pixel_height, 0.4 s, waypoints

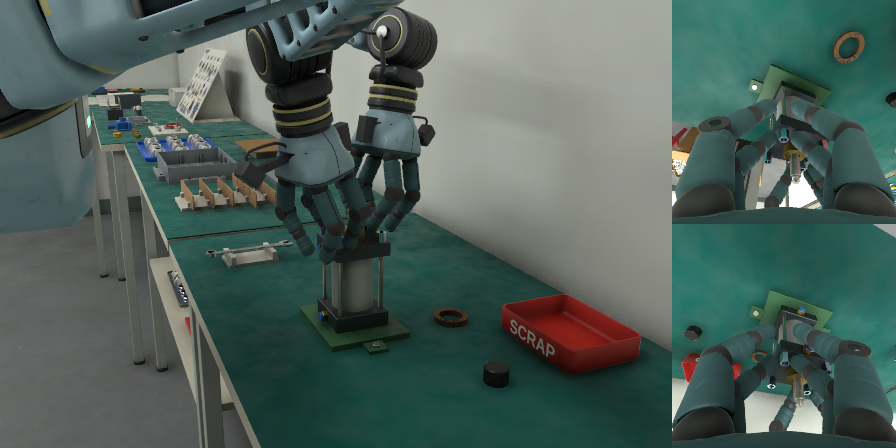R -10 233 697, 16 98 15, -67 0 75, 15, tips 18 -16 131, 19 16 131, -19 14 131, -19 -14 131. L 46 233 791, -15 98 -16, 71 0 -71, 13, tips 18 14 131, 19 -15 131, -19 -15 131, -19 15 131. Base. Camera 359, 0 29 96, 100 1 0

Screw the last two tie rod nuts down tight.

R333242125500446499486t500508498i500490497m500489496r500510497 L366215126499440500487t500490496i500514495m500514495r500486495 B500500500
